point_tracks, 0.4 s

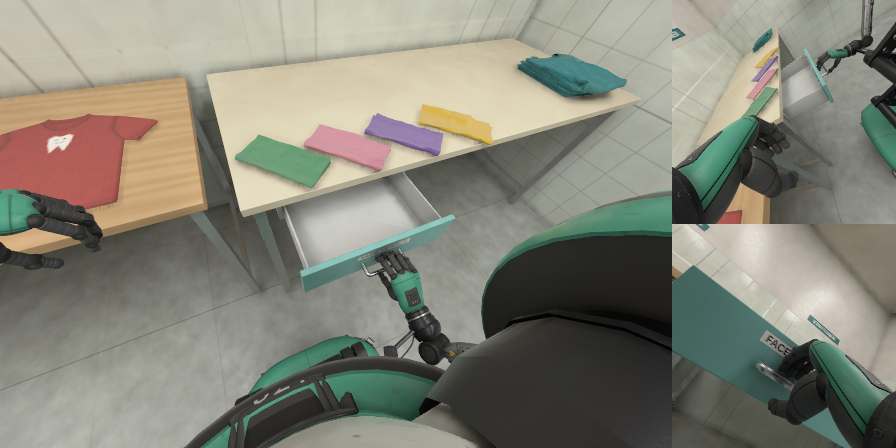R 125 119 622, -37 -39 84, -14 -87 -47, 41, tips 15 17 124, 21 74 125, 5 72 125, -13 75 122, -28 76 110. L -410 44 347, 3 52 85, -80 53 -29, 35, tips 15 -22 124, 21 -72 125, 4 -72 125, -12 -72 122, -28 -75 109. Base. Head -23 49. Camera 1266, 6 -56 -83
0: (407.9, 294.4, 0.521)
1: (380.7, 274.2, 0.636)
2: (379.6, 257.1, 0.608)
3: (0.015, 0.017, 0.124)
4: (0.021, 0.074, 0.125)
5: (0.005, 0.072, 0.125)
6: (-0.013, 0.075, 0.122)
7: (-0.028, 0.076, 0.110)
10: (-44.2, 206.7, 0.244)
11: (49.6, 262.0, 0.339)
12: (90.3, 241.8, 0.355)
13: (0.015, -0.022, 0.124)
14: (0.021, -0.072, 0.125)
15: (0.004, -0.072, 0.125)
16: (-0.012, -0.072, 0.122)
17: (-0.028, -0.075, 0.109)
base: (0.000, 0.000, 0.000)
head: (-0.400, 0.849)

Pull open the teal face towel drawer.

0: (407.8, 294.2, 0.521)
1: (380.7, 275.4, 0.639)
2: (379.5, 255.4, 0.606)
3: (0.015, 0.014, 0.124)
4: (0.021, 0.082, 0.125)
5: (0.004, 0.079, 0.125)
6: (-0.013, 0.080, 0.121)
7: (-0.027, 0.082, 0.110)
10: (-44.4, 206.7, 0.244)
11: (49.5, 262.0, 0.339)
12: (90.1, 241.7, 0.355)
15: (0.004, -0.073, 0.125)
16: (-0.012, -0.072, 0.121)
17: (-0.027, -0.075, 0.109)
